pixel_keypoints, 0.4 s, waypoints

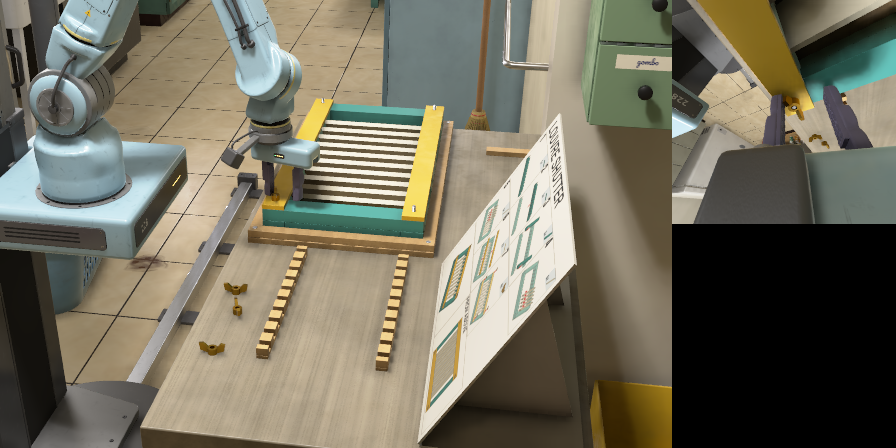R -103 -59 1579, 0 88 47, 91 19 -36, 39. Base. Camera 773, 0 -88 -47

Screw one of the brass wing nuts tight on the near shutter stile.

R441340504428439503459446505 B500500500
